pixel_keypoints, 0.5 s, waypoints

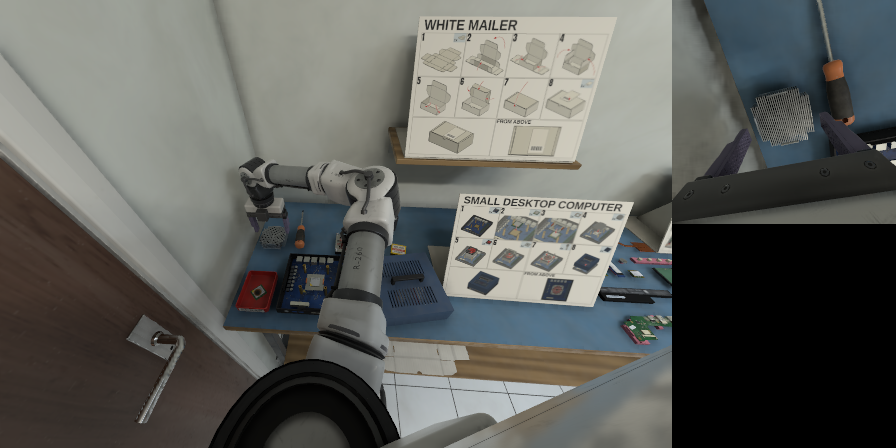R -220 16 770, 0 70 71, 100 4 -4, 96. Base. Head -16 45. Camera 621, 0 -71 -71

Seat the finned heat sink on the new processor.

R429477535 E500500
